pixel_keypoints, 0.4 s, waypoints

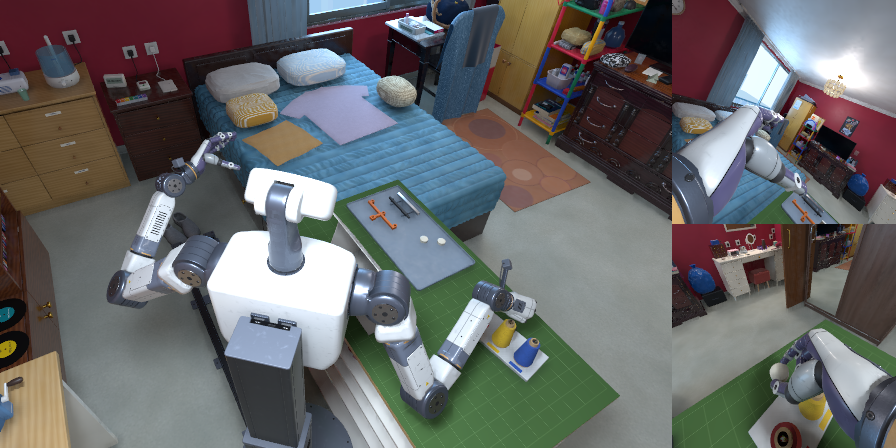R 574 244 1353, 25 13 96, 91 32 -28, 15, tips 16 25 124, 15 66 125, 7 45 63, -10 43 56, -22 42 51. L -320 -230 1358, 94 -6 33, 17 93 -32, 96, tips 15 12 123, 21 -106 124, 4 -106 125, -13 -107 122, -28 -104 102. Base. Camera 1276, 3 -70 -71

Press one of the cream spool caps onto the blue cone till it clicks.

R703657444692649446700653448t502519495i503482494m500500500r500500500l501499500 L359390500 B500500500
